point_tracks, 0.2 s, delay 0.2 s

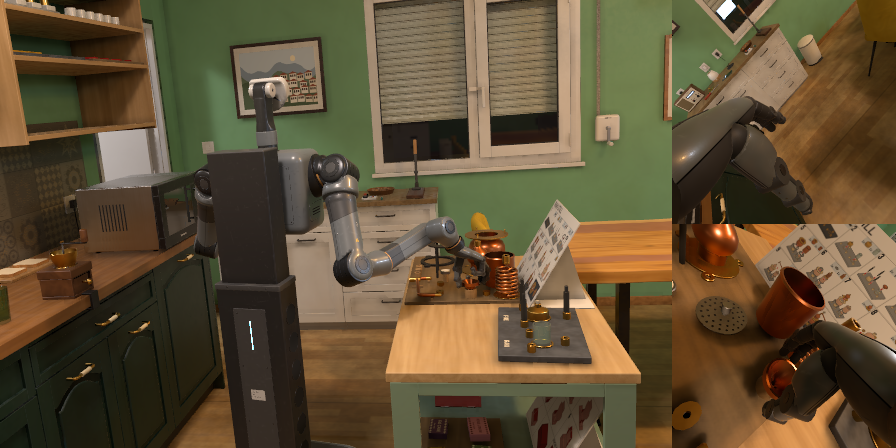R 438 187 2042, 8 98 20, 94 -14 31, 67, tips 17 5 123, 27 89 124, 6 89 125, -13 40 67. L -340 -62 2526, 8 98 20, -44 22 -87, 96, tips 17 13 122, 29 -106 123, 6 -107 125, -18 -107 121. Base. Camera 1464, -8 -98 -20
0: (468.0, 244.7, 2.018)
1: (457.7, 282.7, 2.029)
2: (481.1, 278.1, 2.056)
3: (0.017, 0.005, 0.123)
4: (0.027, 0.089, 0.124)
5: (0.006, 0.089, 0.125)
6: (-0.013, 0.040, 0.067)
10: (247.3, 178.2, 2.502)
11: (242.5, 210.6, 2.475)
12: (258.5, 205.0, 2.576)
13: (0.017, 0.013, 0.122)
14: (0.029, -0.106, 0.123)
15: (0.006, -0.107, 0.125)
16: (-0.018, -0.107, 0.121)
base: (0.000, 0.000, 0.000)

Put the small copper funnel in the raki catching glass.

0: (468.0, 244.7, 2.018)
1: (460.0, 282.2, 2.031)
2: (478.9, 278.5, 2.053)
3: (0.017, 0.014, 0.123)
4: (0.026, 0.079, 0.124)
5: (0.006, 0.081, 0.125)
6: (-0.013, 0.041, 0.066)
10: (247.3, 178.2, 2.502)
11: (242.4, 210.6, 2.475)
12: (258.5, 205.0, 2.576)
